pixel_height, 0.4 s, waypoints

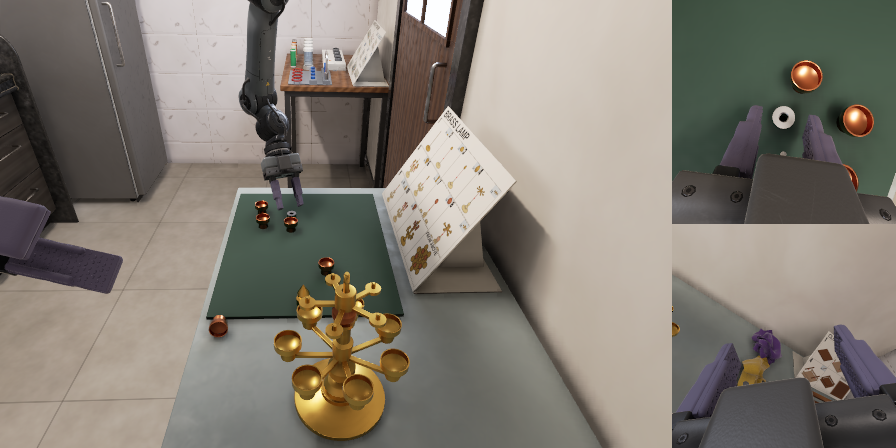R -167 167 212, 98 17 -10, 7 -79 -61, 94. L -101 549 929, 25 76 -60, -92 0 -39, 42. Base. Camera 597, 2 55 84, 100 -3 0

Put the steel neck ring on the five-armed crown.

R064253430500500500500 L291212029501500500500 B500500500
